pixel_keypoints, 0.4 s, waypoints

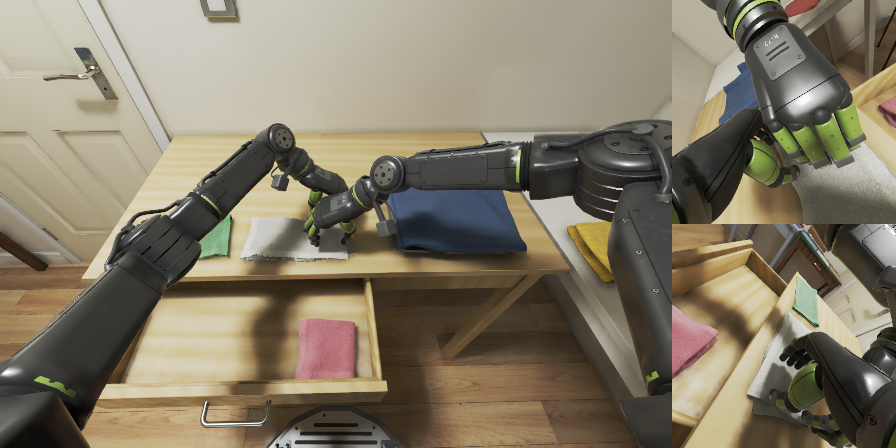R -13 38 636, -5 60 80, -100 -2 -5, 47, tips 15 16 124, 21 78 125, 4 78 125, -12 79 122, -28 81 109. L -11 -19 687, 4 71 70, -100 4 2, 48, tips 15 -15 125, 21 -78 125, 4 -78 125, -12 -79 122, -28 -80 109. Base. Head 0 49. Camera 1346, 0 -66 -75

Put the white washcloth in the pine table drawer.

R493483522507531518476531519t500500500i500500501m500500500r500500500l500500500 L491436520481495517505493518t500500500i500500500m500500500r500499500l500500500 B500500500 E499500
